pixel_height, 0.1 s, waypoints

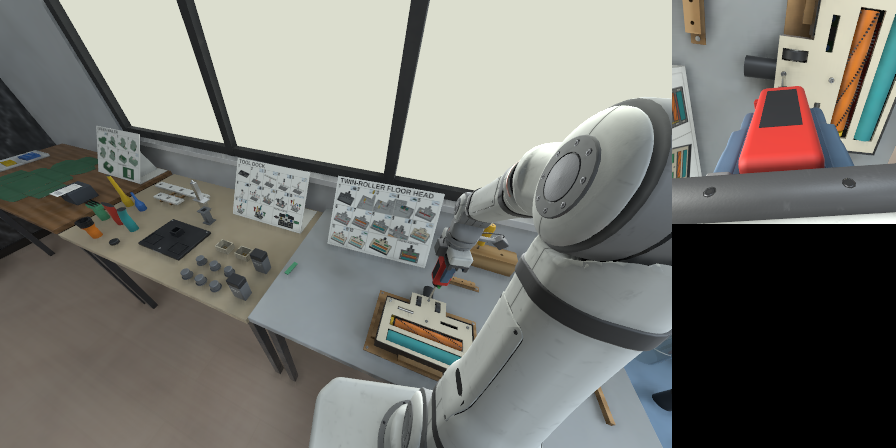R 307 528 392, 0 100 0, -17 0 -99, 42. Base. Camera 735, 0 66 75, 100 0 0

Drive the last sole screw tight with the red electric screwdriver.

R431267226500500500490 B500500500
